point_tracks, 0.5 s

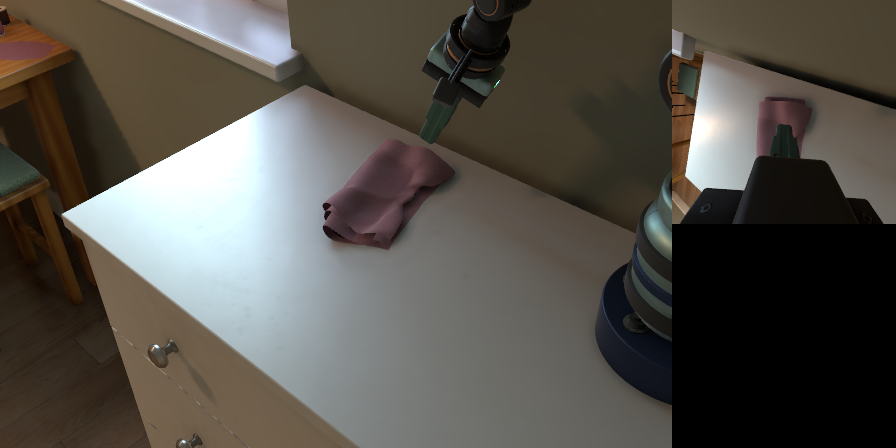R 121 -118 998, -22 51 84, 82 56 -13, 0. Camera 1573, -5 -78 -63
0: (462.9, 67.2, 0.898)
1: (423.2, 126.3, 0.999)
2: (436.3, 134.9, 0.997)

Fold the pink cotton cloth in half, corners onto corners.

0: (437.9, 64.9, 0.871)
1: (393.3, 129.9, 0.966)
2: (407.7, 129.0, 0.973)
